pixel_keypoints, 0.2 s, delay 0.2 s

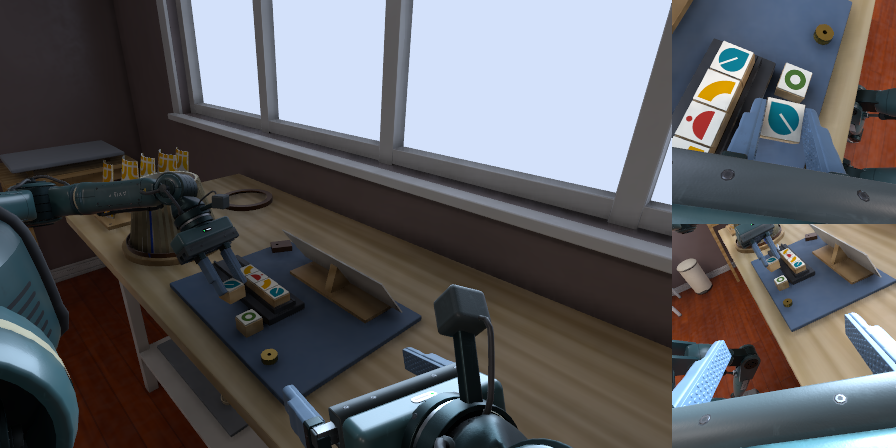R 19 139 370, -39 2 92, 91 -15 39, 110. L -197 111 777, 52 85 -8, -63 32 -71, 35. Base. Camera 502, 0 -91 -41

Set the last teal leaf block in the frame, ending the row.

R605824500 L354494502391571539397563510 B500500500
